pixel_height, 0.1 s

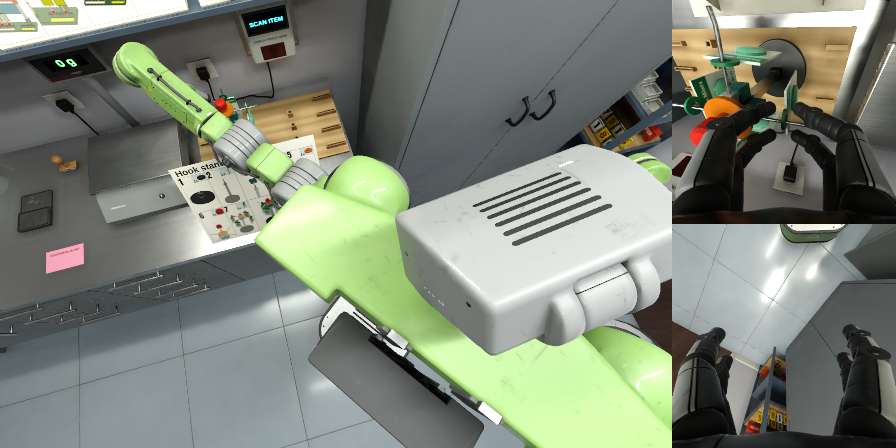R 666 890 320, 0 100 0, -78 0 62, 126, tips 18 -74 147, 18 74 147, -18 74 147, -18 -74 147. L -422 787 609, 17 97 20, -95 21 -23, 18, tips 19 17 146, 18 -17 146, -18 -17 147, -18 16 146. Base. Camera 1032, -2 95 31, 100 2 0

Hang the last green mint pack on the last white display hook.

R563212143 L199109274500500500502t500501500i500499500m500499500r500501500 B500500500
